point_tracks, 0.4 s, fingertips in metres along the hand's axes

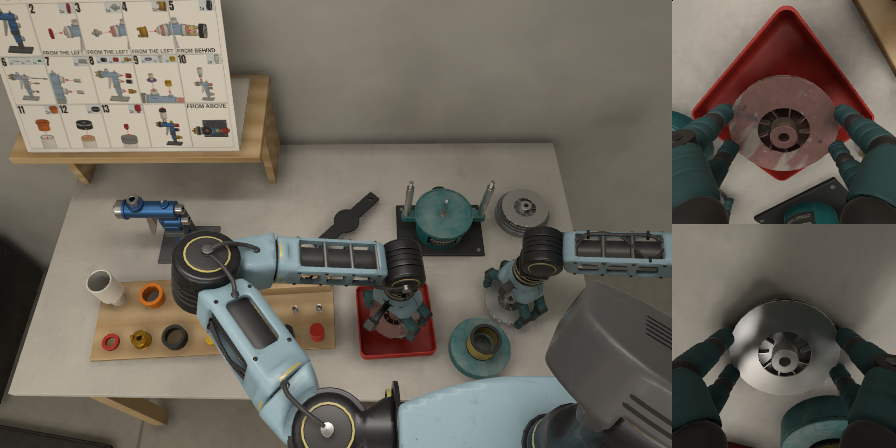R 360 155 1066, 4 49 87, 48 75 -45, 85, tips 19 -49 131, 19 52 131, -19 51 131, -19 -50 131. L 116 174 1011, 5 49 87, -76 -55 35, 85, tips 19 50 131, 19 -51 131, -19 -51 131, -19 51 131. Base. Camera 1032, -4 -49 -87
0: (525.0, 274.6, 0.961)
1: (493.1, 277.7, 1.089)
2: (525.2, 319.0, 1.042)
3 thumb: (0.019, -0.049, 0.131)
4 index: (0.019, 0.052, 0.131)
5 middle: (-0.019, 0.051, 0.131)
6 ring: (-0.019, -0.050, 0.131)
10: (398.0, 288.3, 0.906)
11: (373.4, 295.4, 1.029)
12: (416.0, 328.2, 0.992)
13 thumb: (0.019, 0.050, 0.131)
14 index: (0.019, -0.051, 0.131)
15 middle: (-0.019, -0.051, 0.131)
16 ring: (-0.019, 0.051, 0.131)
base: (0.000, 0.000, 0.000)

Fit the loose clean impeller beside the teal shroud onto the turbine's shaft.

0: (532.7, 263.0, 0.917)
1: (500.8, 270.6, 1.042)
2: (529.9, 307.4, 1.001)
3 thumb: (0.019, -0.027, 0.130)
4 index: (0.021, 0.017, 0.129)
5 middle: (-0.017, 0.017, 0.129)
6 ring: (-0.017, -0.016, 0.128)
10: (398.5, 294.8, 0.942)
11: (377.3, 302.8, 1.062)
12: (412.1, 331.1, 1.030)
13 thumb: (0.018, 0.030, 0.131)
14 index: (0.019, -0.017, 0.129)
15 middle: (-0.019, -0.016, 0.129)
16 ring: (-0.019, 0.017, 0.129)
